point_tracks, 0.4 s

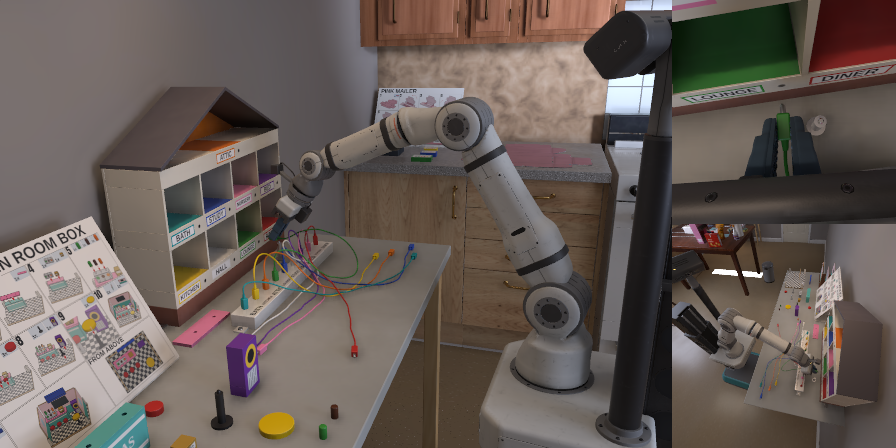R -153 25 1492, -49 73 47, 40 -28 87, 11. Base. Camera 562, -3 -95 -31
0: (296.7, 197.2, 1.437)
1: (271.7, 234.8, 1.479)
2: (277.7, 231.2, 1.506)
base: (0.000, 0.000, 0.000)

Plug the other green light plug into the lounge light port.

0: (296.7, 202.7, 1.446)
1: (272.4, 239.8, 1.490)
2: (275.8, 237.3, 1.508)
